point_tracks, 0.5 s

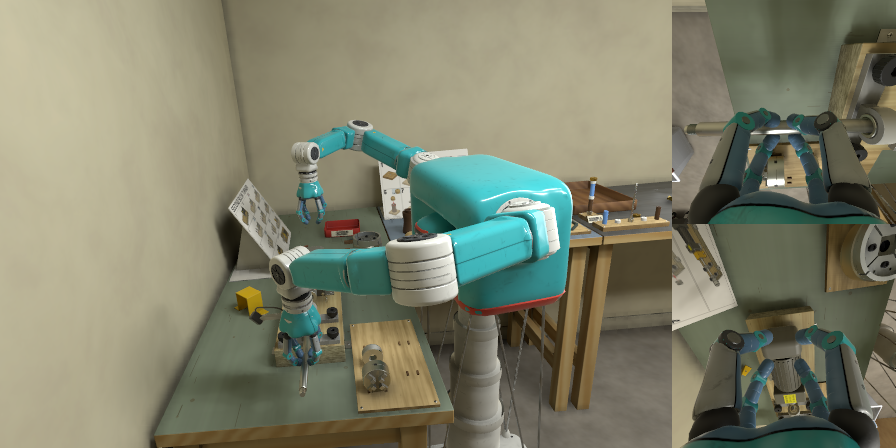R -75 -17 1365, 9 94 33, 62 21 -76, 38, tips 0 -26 123, 26 0 123, 0 26 123, -26 0 123. L -66 281 886, 8 92 38, -72 -21 66, 16, tips 0 13 121, 15 0 121, 0 -16 122, -16 0 122. Base. Camera 634, -8 -94 -33
0: (307.8, 181.8, 1.325)
1: (306.8, 215.9, 1.387)
2: (317.2, 219.5, 1.343)
3: (0.000, -0.026, 0.123)
4: (0.026, 0.000, 0.123)
5: (0.000, 0.026, 0.123)
6: (-0.026, 0.000, 0.123)
10: (297.3, 307.7, 0.841)
11: (298.2, 352.4, 0.898)
12: (309.6, 359.5, 0.874)
13: (0.000, 0.013, 0.121)
14: (0.015, 0.000, 0.121)
15: (0.000, -0.016, 0.122)
16: (-0.016, 0.000, 0.122)
base: (0.000, 0.000, 0.000)

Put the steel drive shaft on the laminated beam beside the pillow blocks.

0: (307.9, 181.8, 1.325)
1: (306.9, 215.9, 1.387)
2: (317.2, 219.4, 1.343)
10: (297.5, 305.9, 0.846)
11: (300.6, 351.9, 0.898)
12: (307.3, 356.0, 0.884)
13: (0.000, -0.011, 0.105)
14: (-0.021, -0.003, 0.090)
15: (0.001, 0.022, 0.087)
16: (0.023, -0.003, 0.084)
